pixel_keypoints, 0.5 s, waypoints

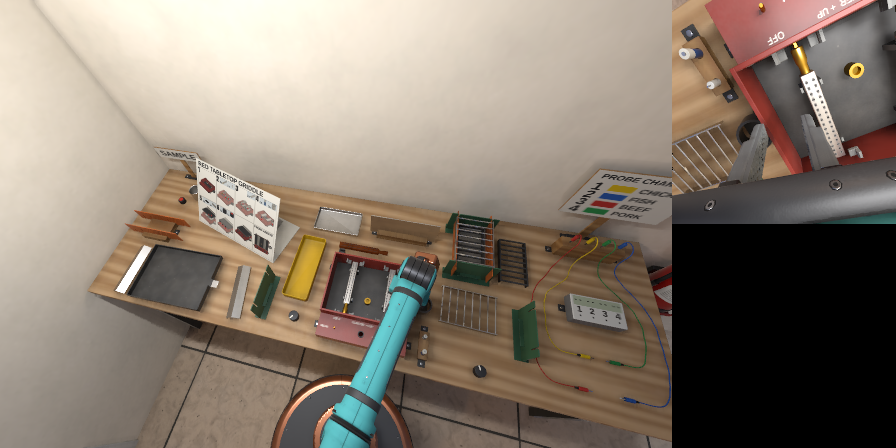R 220 247 962, 6 51 86, -90 -35 27, 37. Base. Camera 1957, -7 -51 -86

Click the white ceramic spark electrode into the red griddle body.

R600645477599668475584649483
